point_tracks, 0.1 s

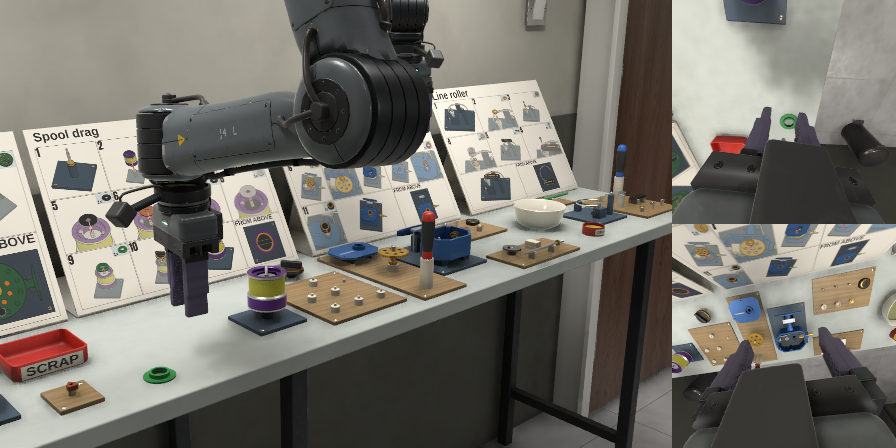R 123 -175 1465, 0 96 27, 75 -17 64, 94. L -190 99 1027, 0 96 27, 55 22 -80, 36. Camera 1254, 0 -96 -27
0: (403.8, 61.3, 1.433)
1: (379.9, 130.8, 1.429)
2: (423.2, 124.8, 1.501)
10: (182.9, 209.4, 0.994)
11: (196.9, 306.2, 1.004)
12: (179.2, 293.1, 1.049)

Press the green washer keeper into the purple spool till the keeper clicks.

0: (403.6, 61.3, 1.433)
1: (379.7, 130.8, 1.429)
2: (423.1, 124.7, 1.501)
10: (161.0, 236.3, 0.970)
11: (174.6, 335.4, 0.979)
12: (158.8, 320.6, 1.025)
